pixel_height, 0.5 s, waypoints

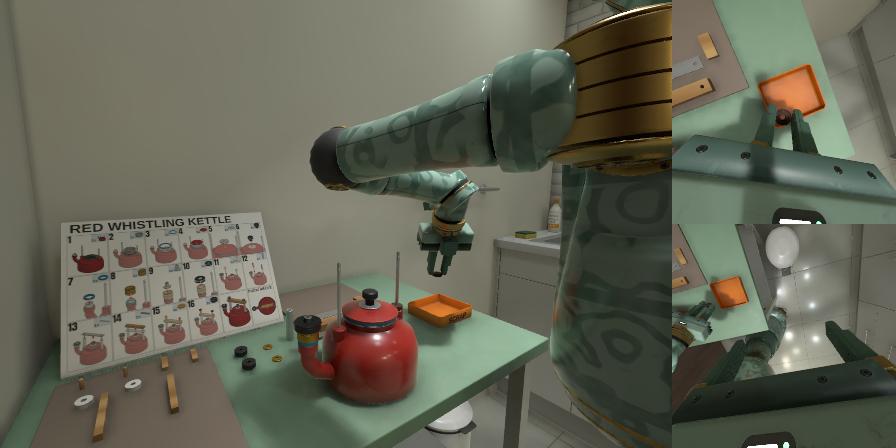R 499 -66 825, -2 100 2, 84 0 54, 110. L 247 207 719, 1 90 43, 100 0 -3, 22. Base. Camera 345, 0 13 99, 100 0 0

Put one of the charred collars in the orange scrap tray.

R522157410499500500500 L447297045501481500495 B500500500
